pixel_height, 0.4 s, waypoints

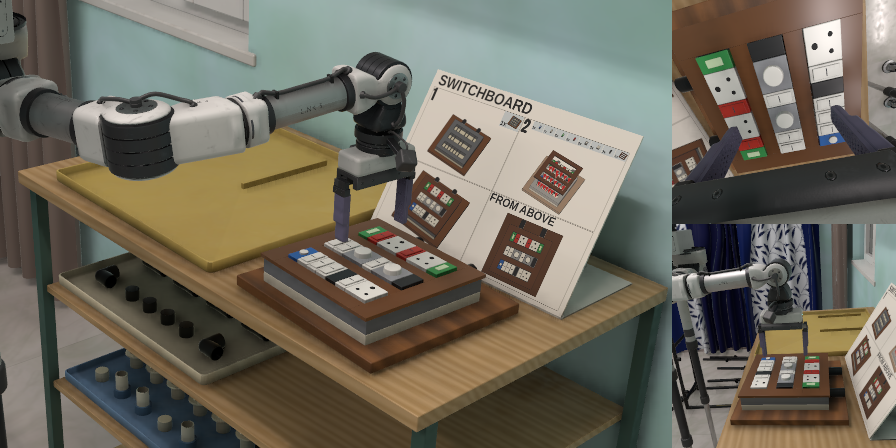R 85 684 1521, -1 100 1, -77 0 -63, 106. Base. Camera 818, 2 41 91, 100 -5 0

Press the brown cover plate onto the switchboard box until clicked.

R353185192500500500504 B500500500
